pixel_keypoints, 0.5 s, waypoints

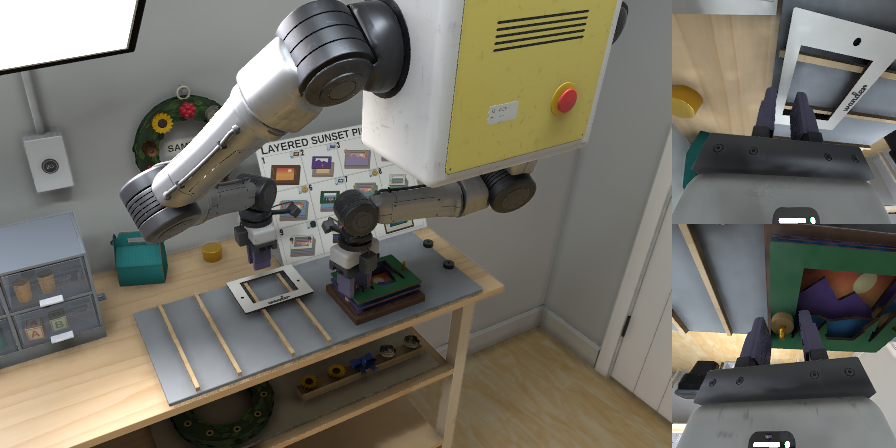R 38 128 1239, 0 87 50, 72 -34 60, 36. L -173 81 1331, -1 86 51, 48 45 -75, 21. Base. Camera 814, 1 -86 -51

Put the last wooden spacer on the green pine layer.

R518507494509588496525574493 L420483500 B500500500
